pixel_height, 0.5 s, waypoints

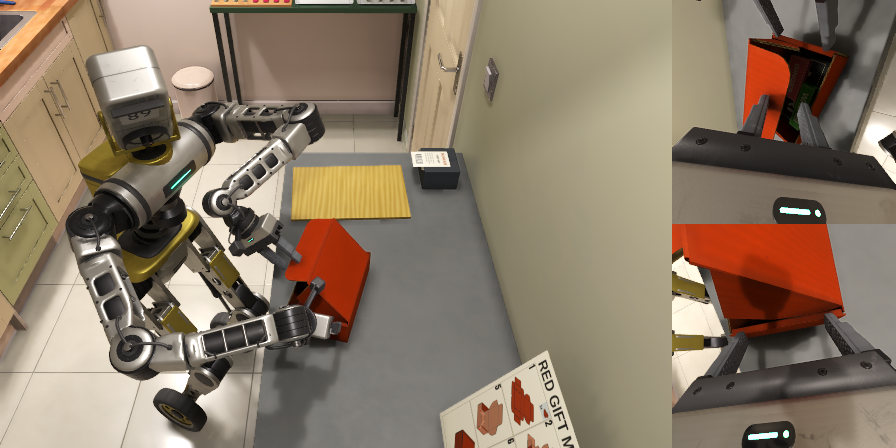R -51 976 644, 16 81 56, 97 -1 -25, 104. L -107 884 748, 68 71 -17, -69 70 17, 40. Base. Camera 1053, 0 71 70, 100 0 0

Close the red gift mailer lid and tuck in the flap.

R312322072499500502500 L303244234509500534504 B500500500
